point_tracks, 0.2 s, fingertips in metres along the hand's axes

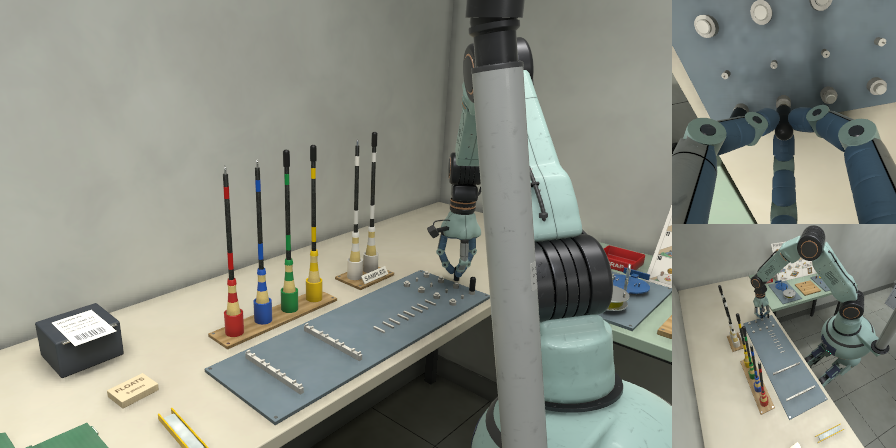R 296 110 1374, -1 94 33, -5 -33 94, 9, tips 0 -13 146, 11 6 146, -10 6 146. Base. Camera 603, 1 -94 -33
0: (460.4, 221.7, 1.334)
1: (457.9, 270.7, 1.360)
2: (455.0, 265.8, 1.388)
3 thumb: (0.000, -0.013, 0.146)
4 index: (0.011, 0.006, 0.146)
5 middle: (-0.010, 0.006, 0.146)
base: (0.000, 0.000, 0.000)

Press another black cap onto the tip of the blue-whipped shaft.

0: (455.6, 211.0, 1.320)
1: (453.2, 260.1, 1.349)
2: (450.9, 256.9, 1.368)
3 thumb: (0.000, 0.001, 0.140)
4 index: (-0.005, -0.004, 0.136)
5 middle: (0.006, -0.004, 0.136)
